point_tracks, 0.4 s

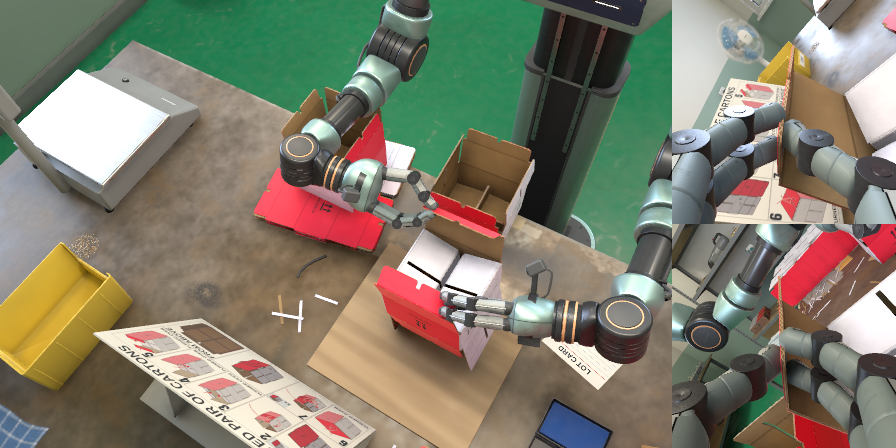R 151 -25 1014, 91 36 -20, -28 90 35, 0, tips 0 -7 144, 12 6 145, -12 6 147. L 173 120 926, -92 -10 39, 39 -4 92, 0, tips 0 5 145, 12 -7 147, -12 -7 146. Base. Camera 1151, -12 -51 -85
0: (359.8, 182.3, 1.038)
1: (428.9, 202.1, 1.011)
2: (424.9, 213.0, 1.018)
3: (0.000, -0.007, 0.144)
4: (0.012, 0.006, 0.145)
5: (-0.012, 0.006, 0.147)
10: (533.3, 315.6, 0.879)
11: (451.6, 301.8, 0.935)
12: (448.7, 303.9, 0.917)
13: (0.000, 0.005, 0.145)
14: (0.012, -0.007, 0.147)
15: (-0.012, -0.007, 0.146)
base: (0.000, 0.000, 0.000)

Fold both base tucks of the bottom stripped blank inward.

0: (357.8, 194.3, 1.055)
1: (426.0, 210.4, 1.020)
2: (424.1, 219.2, 1.034)
3: (0.000, 0.022, 0.124)
4: (0.012, -0.016, 0.132)
5: (-0.012, -0.021, 0.131)
10: (533.3, 318.4, 0.914)
11: (451.8, 307.6, 0.953)
12: (451.6, 303.9, 0.935)
13: (0.000, -0.025, 0.123)
14: (0.012, 0.019, 0.131)
15: (-0.012, 0.017, 0.132)
